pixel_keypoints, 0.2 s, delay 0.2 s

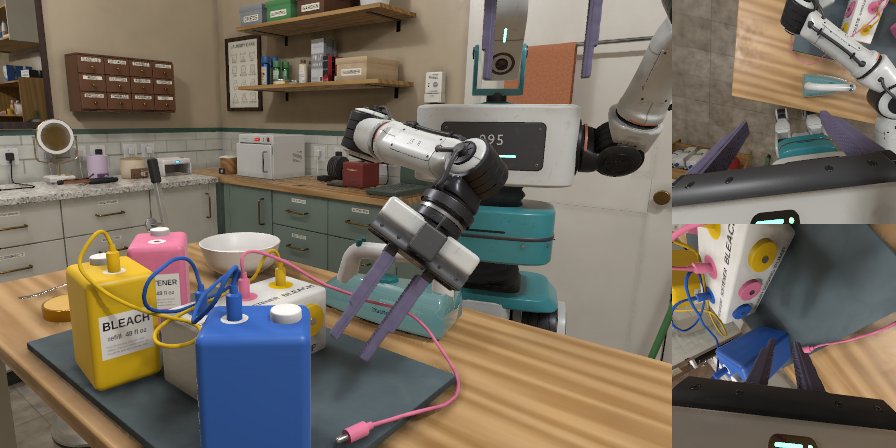R 21 137 590, -60 80 -10, 80 59 -6, 32. L 305 -234 756, -1 98 21, -93 -8 35, 128. Base. Camera 1224, 1 -98 -21

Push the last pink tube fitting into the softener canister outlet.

R574554468507673466545706429 L704147500 B500500500
